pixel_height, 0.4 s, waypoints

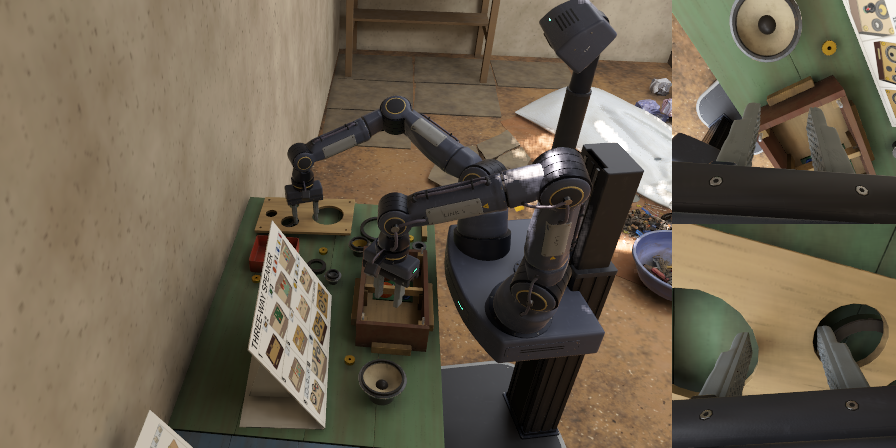R -89 1179 1544, 4 100 -1, -97 4 -23, 53. L 119 946 958, 0 100 0, -80 0 60, 38. Base. Camera 1209, 0 61 79, 100 -1 0

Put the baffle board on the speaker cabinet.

R305217030501500500454 L387295263 B500500500
